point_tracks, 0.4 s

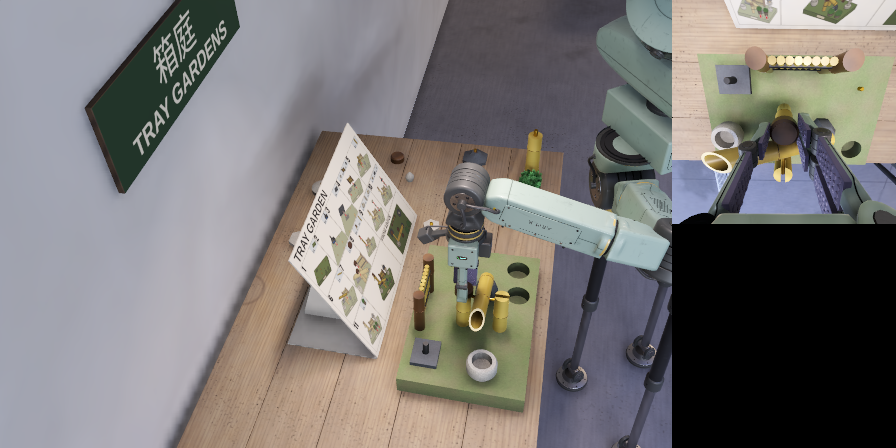R 245 118 1416, 10 72 69, 26 -69 68, 34. Base. Camera 2091, -10 -71 -69
0: (464.3, 240.5, 1.334)
1: (460.8, 295.0, 1.398)
2: (464.7, 274.0, 1.435)
base: (0.000, 0.000, 0.000)

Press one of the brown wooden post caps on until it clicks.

0: (464.6, 242.4, 1.335)
1: (462.3, 290.1, 1.411)
2: (463.8, 282.0, 1.426)
